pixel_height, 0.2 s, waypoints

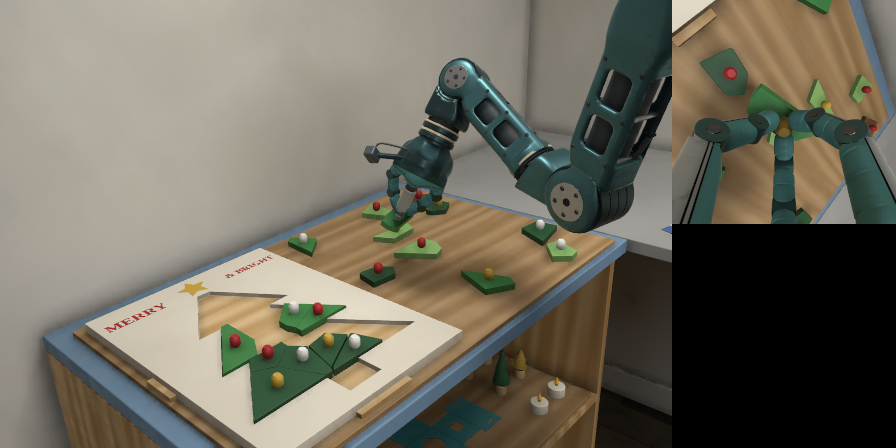R 89 437 1095, -29 84 45, 42 -31 85, 10, tips 0 -14 152, 12 7 152, -11 7 152. Base. Camera 566, -2 39 92, 100 6 0

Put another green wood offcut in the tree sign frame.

R367208139514468501490t500512494i484491490m515492491 B500500500
